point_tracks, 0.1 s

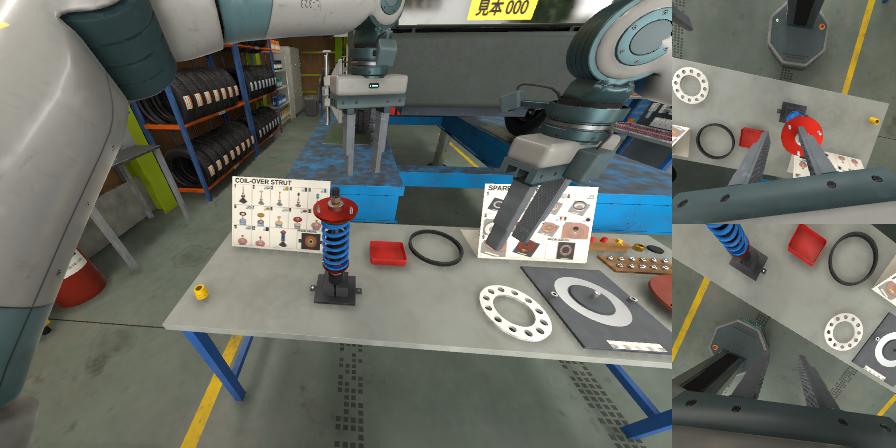R 294 23 380, 0 81 59, 95 -19 26, 50. L 57 -122 483, 0 81 59, -96 16 -22, 50. Base. Head 0 36. Camera 662, 0 -81 -59
0: (547.9, 169.0, 0.309)
1: (492.6, 240.6, 0.371)
2: (523.5, 232.2, 0.389)
10: (366.0, 103.7, 0.413)
11: (346.0, 167.9, 0.475)
12: (376.3, 164.6, 0.490)
base: (0.000, 0.000, 0.000)
head: (0.000, 0.627)

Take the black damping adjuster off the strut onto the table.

0: (548.5, 168.7, 0.309)
1: (486.1, 233.2, 0.386)
2: (532.2, 239.2, 0.373)
10: (355.3, 109.9, 0.431)
11: (338.5, 171.9, 0.489)
12: (365.4, 166.4, 0.515)
